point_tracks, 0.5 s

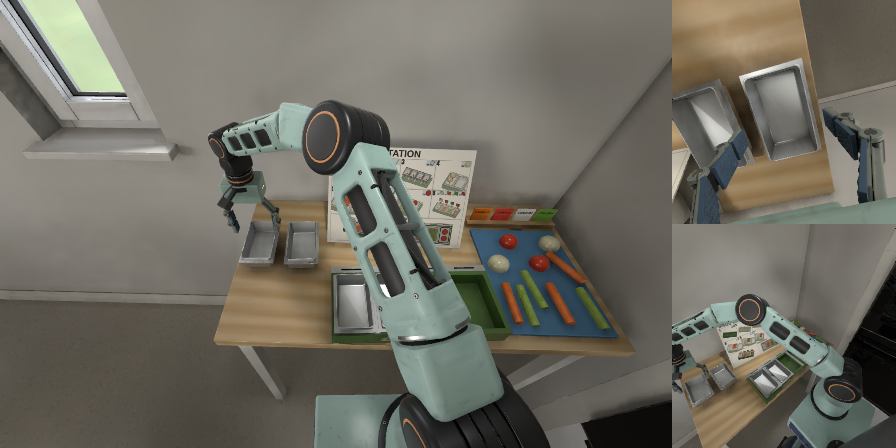R -232 10 824, 0 68 73, -100 -1 1, 106. Base. Camera 1577, 0 -67 -74
0: (245.8, 195.6, 0.736)
1: (276.9, 226.7, 0.823)
2: (234.0, 226.4, 0.825)
base: (0.000, 0.000, 0.000)

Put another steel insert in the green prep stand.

0: (248.1, 201.3, 0.750)
1: (277.7, 231.2, 0.838)
2: (236.9, 230.9, 0.839)
